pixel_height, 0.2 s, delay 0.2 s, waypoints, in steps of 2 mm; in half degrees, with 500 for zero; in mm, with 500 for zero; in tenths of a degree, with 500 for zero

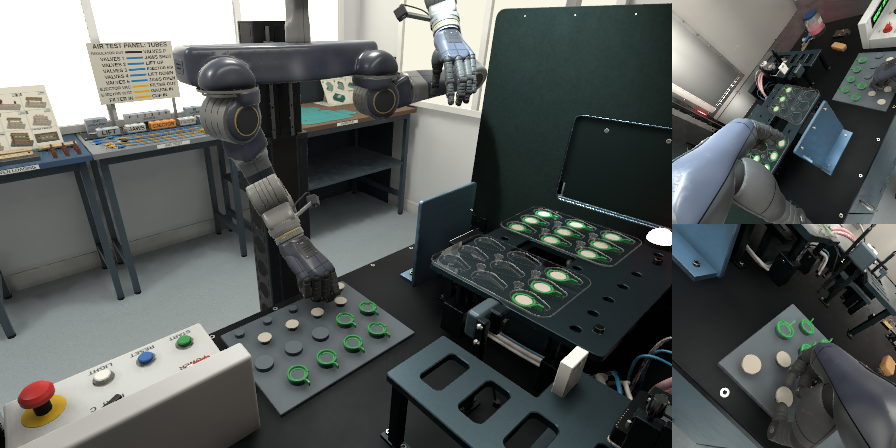R -40 512 689, 0 100 0, 76 0 -65, 11, tips 17 27 106, 18 63 108, 6 43 74, -10 40 66, -21 39 59. L 245 148 966, 0 100 0, -16 0 99, 96, tips 15 12 123, 21 -106 124, 4 -106 125, -13 -107 122, -28 -104 102. Base. Camera 1323, 0 44 90, 100 0 0

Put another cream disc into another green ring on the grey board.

R317296408500500500495t500503498i500497498m500500497r500500497l501500497 L442094587500500500500 B500500500
